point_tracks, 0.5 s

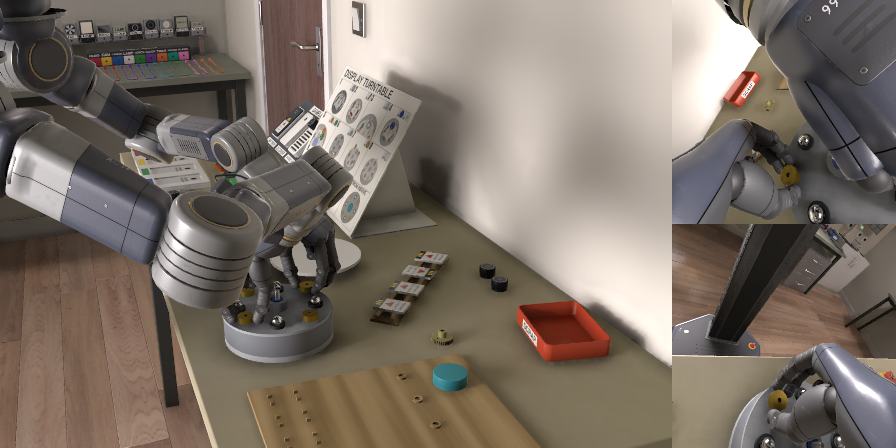R -129 128 1141, 2 93 36, -95 -9 30, 21, tips 15 28 125, 23 64 126, 6 64 126, -10 40 66, -21 39 59. L -45 90 1235, 2 93 36, -91 -13 39, 21, tips 15 -29 125, 24 -66 126, 6 -64 126, -10 -40 66, -21 -39 59. Base. Camera 596, -2 -93 -36
0: (239.6, 234.7, 1.098)
1: (258.0, 314.0, 1.135)
2: (232.1, 310.4, 1.147)
3: (0.015, 0.028, 0.125)
4: (0.023, 0.064, 0.126)
5: (0.006, 0.064, 0.126)
6: (-0.010, 0.040, 0.066)
7: (-0.021, 0.039, 0.059)
10: (302.9, 208.7, 1.192)
11: (294.2, 279.1, 1.243)
12: (317.7, 283.1, 1.227)
13: (0.015, -0.029, 0.125)
14: (0.024, -0.066, 0.126)
15: (0.006, -0.064, 0.126)
16: (-0.010, -0.040, 0.066)
17: (-0.021, -0.039, 0.059)
base: (0.000, 0.000, 0.000)

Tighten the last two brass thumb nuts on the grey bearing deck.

0: (239.6, 235.0, 1.098)
1: (250.7, 314.2, 1.136)
2: (239.4, 310.7, 1.147)
3: (0.017, 0.047, 0.119)
4: (0.022, 0.054, 0.123)
5: (0.006, 0.055, 0.122)
6: (-0.010, 0.040, 0.062)
7: (-0.020, 0.039, 0.056)
10: (303.2, 209.3, 1.192)
11: (301.1, 280.0, 1.242)
12: (310.9, 283.4, 1.230)
13: (0.017, -0.048, 0.119)
14: (0.023, -0.056, 0.123)
15: (0.005, -0.054, 0.122)
16: (-0.010, -0.040, 0.063)
17: (-0.020, -0.039, 0.056)
